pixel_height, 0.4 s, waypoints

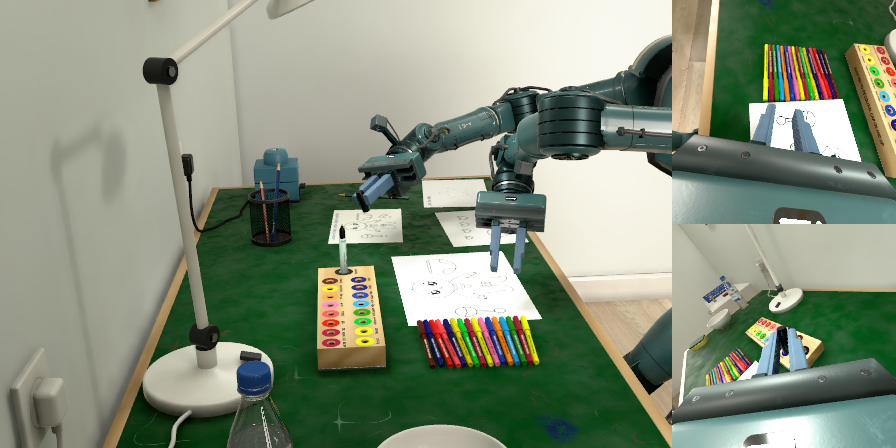R 31 443 1408, -55 24 -80, -77 22 60, 12. L 248 519 1265, -20 67 -71, -97 -2 26, 24. Base. Camera 594, -1 33 94, 100 4 0

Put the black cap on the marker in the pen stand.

R357189171492497536488 L520277056496479497500 B500500500
